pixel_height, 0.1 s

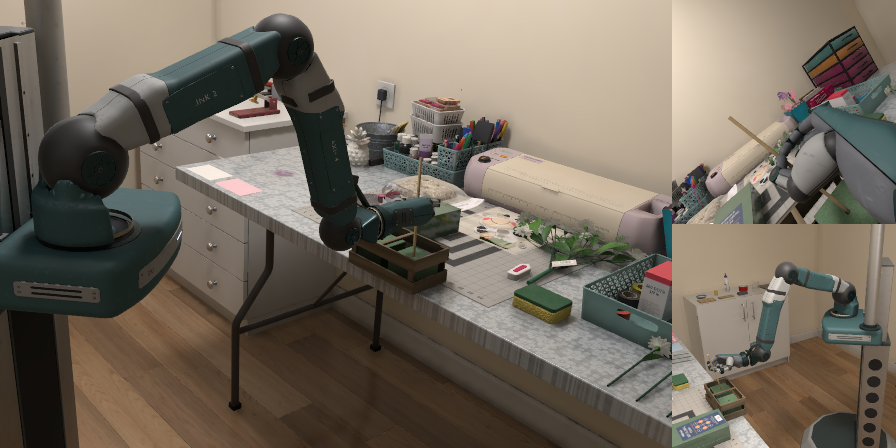R 195 497 1408, 26 15 95, 96 -15 -24, 0, tips 19 37 107, 19 52 108, 7 44 64. Camera 655, 2 37 93, 100 -5 0

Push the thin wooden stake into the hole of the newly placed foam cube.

R419202159507501499500t499503499i501497499m500500500
